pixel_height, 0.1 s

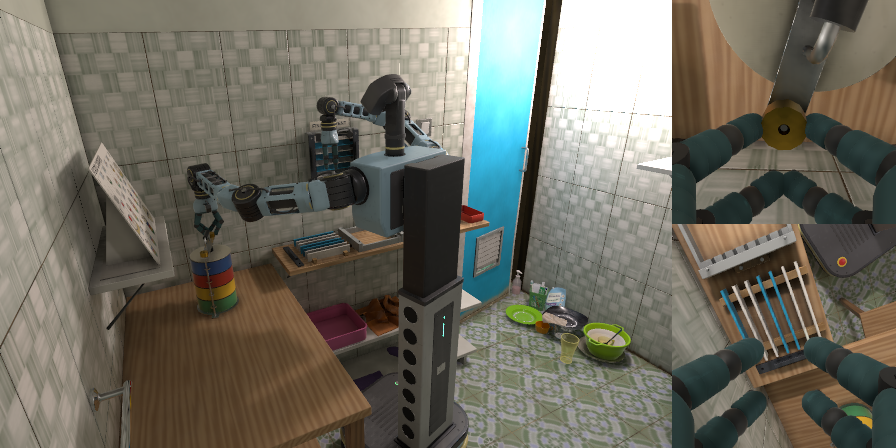R -37 367 1574, 0 100 -1, 8 -1 -100, 22, tips 19 -19 131, 19 19 131, -19 19 131, -19 -19 131. L -499 561 1406, 0 100 0, -90 0 -43, 20, tips 19 18 130, 19 -18 131, -19 -5 126, -19 5 126. Base. Camera 817, -2 37 93, 100 5 0

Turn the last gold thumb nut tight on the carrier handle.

R330163450500500500501t500499500i500500500m500499500r500500500 L208226272500500500504t500503500i500497500m500497500r500503500 B500500500
